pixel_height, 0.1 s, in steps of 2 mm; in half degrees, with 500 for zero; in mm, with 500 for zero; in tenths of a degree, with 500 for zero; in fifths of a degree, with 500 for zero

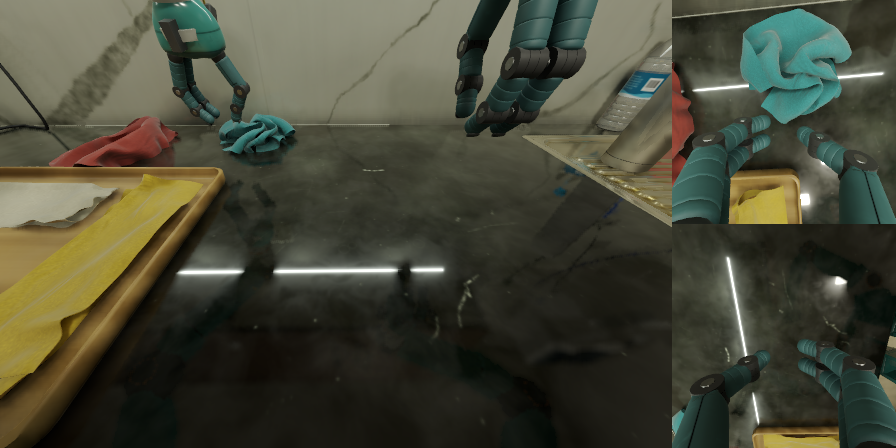R 133 60 227, 1 100 1, 1 1 -100, 30, tips 0 -24 145, 12 23 146, -12 23 146. L -203 121 430, 0 98 20, 99 2 -12, 29, tips 0 23 145, 12 -23 146, -12 -23 146. Base. Head 0 42. Camera 1052, 0 67 74, 100 0 0

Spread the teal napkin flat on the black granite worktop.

R478108496500500500501t500500500i500500500m500500500 L225112464501487500501t500501500i500501501m500499500
